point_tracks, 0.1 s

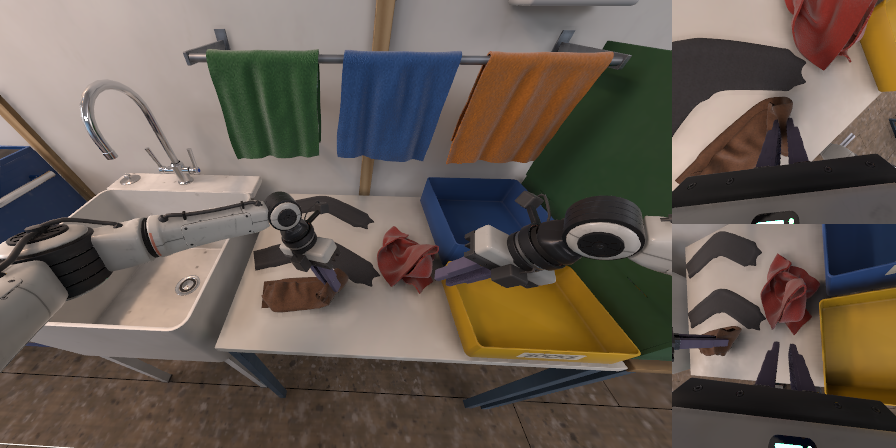R 241 116 490, -30 43 85, 89 44 10, 18. L -9 158 583, 36 71 61, 81 8 -57, 11. Base. Head 0 45. Camera 1360, 0 -71 -71
0: (495.1, 260.0, 0.388)
1: (437.8, 272.5, 0.488)
2: (452.3, 279.6, 0.492)
10: (312.0, 255.0, 0.511)
11: (336.3, 285.1, 0.574)
12: (326.8, 282.3, 0.592)
base: (0.000, 0.000, 0.000)
head: (0.000, 0.787)

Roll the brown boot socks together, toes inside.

10: (302.2, 254.8, 0.517)
11: (332.3, 283.2, 0.574)
12: (323.3, 282.3, 0.592)
head: (0.002, 0.787)
